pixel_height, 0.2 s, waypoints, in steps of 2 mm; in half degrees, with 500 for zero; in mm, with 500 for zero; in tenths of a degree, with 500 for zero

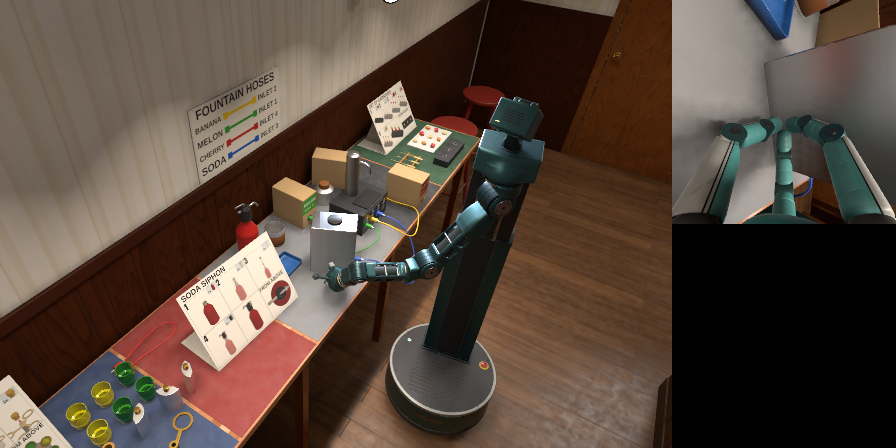R 38 1374 1354, -20 50 84, 61 -61 51, 6, tips 0 -12 153, 10 6 152, -10 6 152. Base. Camera 2286, 3 64 77, 100 -4 0

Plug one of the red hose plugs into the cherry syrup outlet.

R331270453499500500501 B500500500
